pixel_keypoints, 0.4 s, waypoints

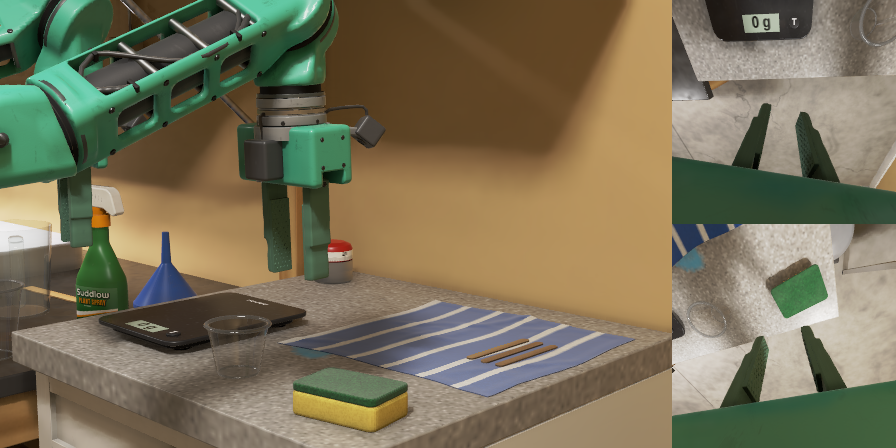R -36 46 947, 3 98 17, 66 11 -74, 43. L -283 22 1102, 1 99 16, 47 14 -87, 33. Base. Camera 324, 0 -99 -15

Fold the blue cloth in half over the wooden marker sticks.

R454455650450610642476622657 L208464449212643447215627450
